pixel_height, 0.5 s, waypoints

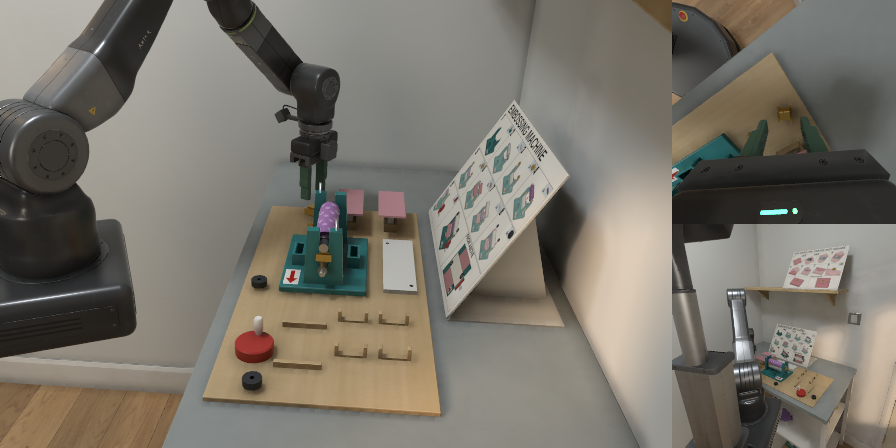R -32 533 1263, -2 100 0, 51 1 86, 46. Base. Camera 600, 1 44 90, 100 -3 0

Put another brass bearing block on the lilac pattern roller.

R312189065500500500500 B500500500
